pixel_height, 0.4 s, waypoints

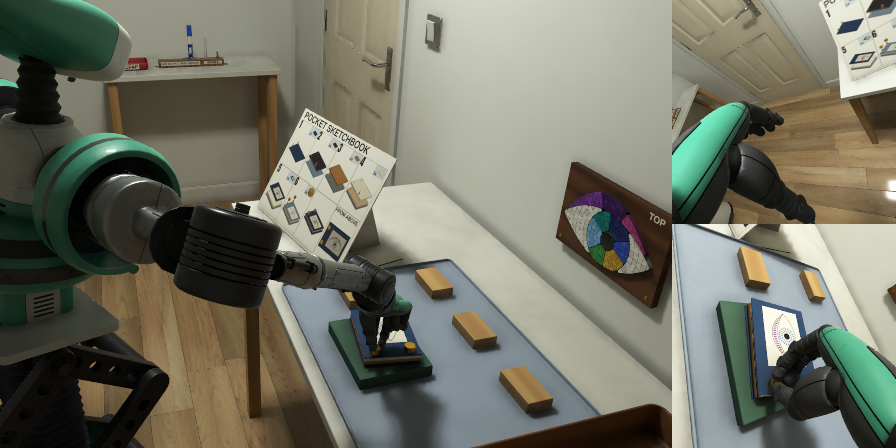R 92 695 914, 0 100 0, 38 0 92, 3, tips 15 40 122, 23 56 124, 5 59 124, -10 42 56, -22 41 51. L -551 384 1505, 0 100 0, -69 0 -72, 96, tips 15 12 123, 21 -106 124, 4 -106 125, -13 -107 122, -28 -104 102. Base. Camera 771, 2 45 89, 100 -3 0

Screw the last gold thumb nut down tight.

R374341079499480500518t500486502i501512501m501510500r499497507l501498507 L095072387 B500500500
